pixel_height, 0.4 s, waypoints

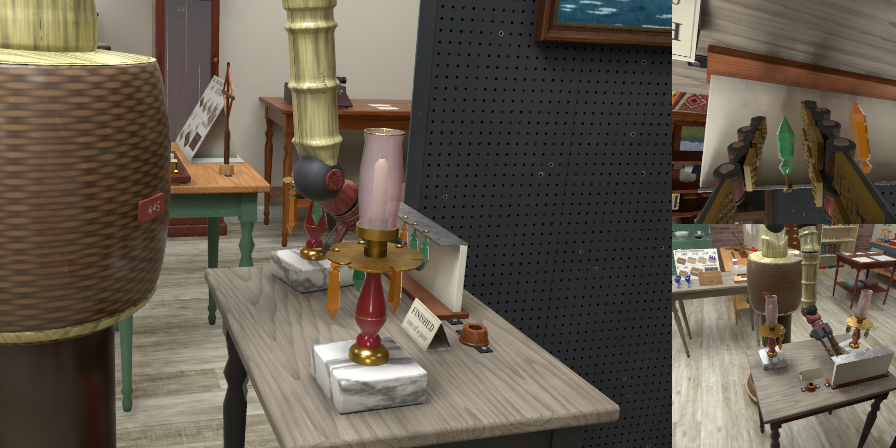R 153 425 1344, 60 62 50, -64 0 77, 32. Base. Camera 524, 1 26 96, 100 -6 0

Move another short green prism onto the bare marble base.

R409256100500500500500 B500500500
